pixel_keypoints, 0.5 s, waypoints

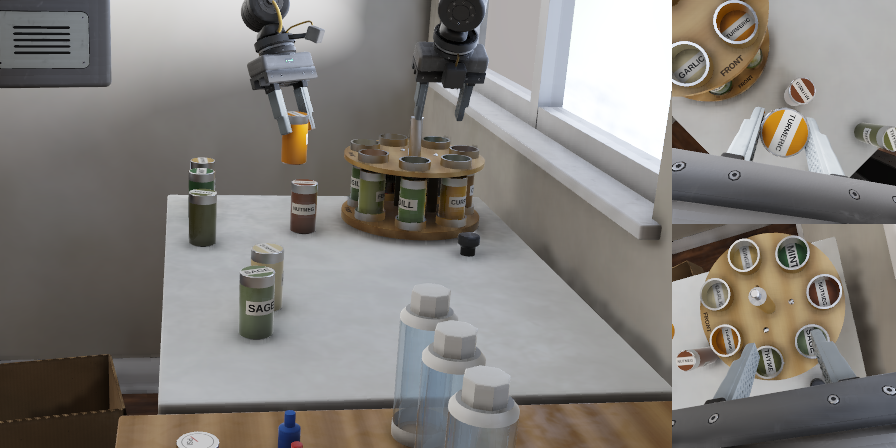R 170 -186 1630, -11 73 68, 99 1 15, 58. L -67 -167 1673, 26 97 -2, -71 17 -68, 43. Camera 514, 5 -95 -30

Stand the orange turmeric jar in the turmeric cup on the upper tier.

R638326460603415466652419459 L501210480508316482531311479
